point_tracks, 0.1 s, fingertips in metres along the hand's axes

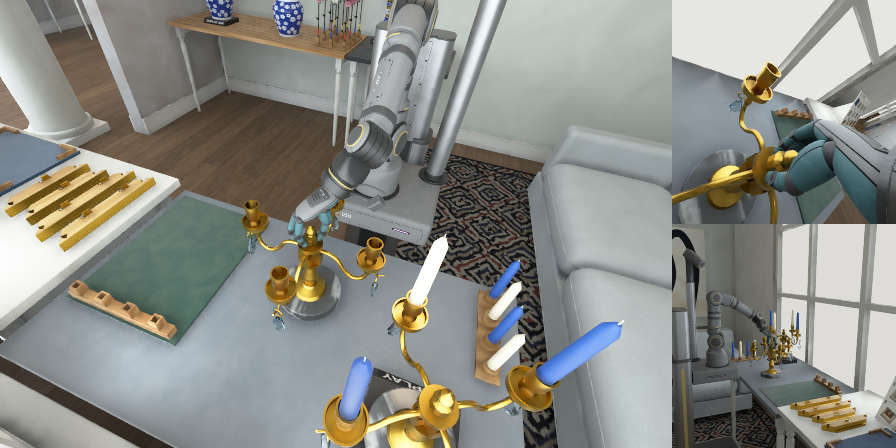R -50 28 632, -5 71 71, -95 19 -26, 20, tips 13 23 104, 20 56 106, 5 57 105. Base. Camera 656, 7 -71 -70
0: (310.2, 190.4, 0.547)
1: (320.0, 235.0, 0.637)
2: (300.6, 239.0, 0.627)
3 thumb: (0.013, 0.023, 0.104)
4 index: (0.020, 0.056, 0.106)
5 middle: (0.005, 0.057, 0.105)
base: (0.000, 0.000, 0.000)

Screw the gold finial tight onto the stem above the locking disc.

0: (310.5, 189.9, 0.548)
1: (316.0, 238.6, 0.629)
2: (304.4, 235.1, 0.634)
3 thumb: (0.015, 0.035, 0.101)
4 index: (0.018, 0.046, 0.103)
5 middle: (0.005, 0.050, 0.102)
